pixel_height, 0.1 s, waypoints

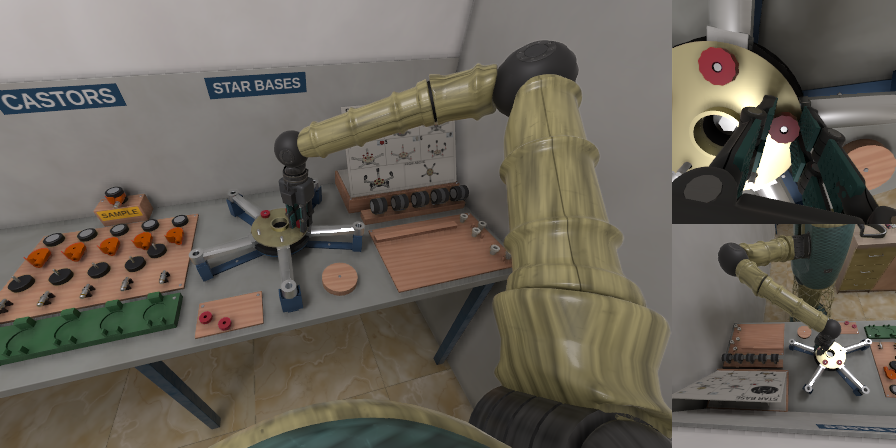R -106 532 612, 0 100 0, 88 0 -47, 26. Base. Head -24 42. Camera 624, 0 66 75, 100 0 0

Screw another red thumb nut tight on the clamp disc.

R300220093501551500490 B500500500 E501500
